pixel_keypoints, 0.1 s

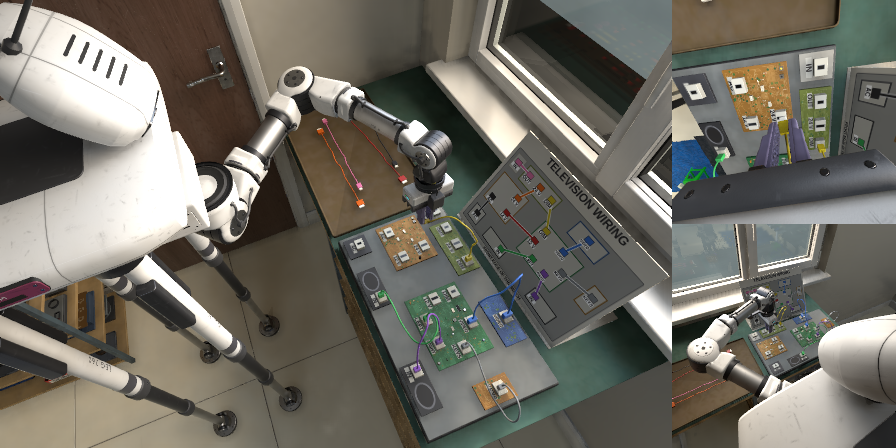R 226 -18 1025, 11 61 78, 90 -40 19, 14. Base. Camera 1006, -11 -54 -83

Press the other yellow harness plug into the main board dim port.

R594451490591509479598505477 B500500500
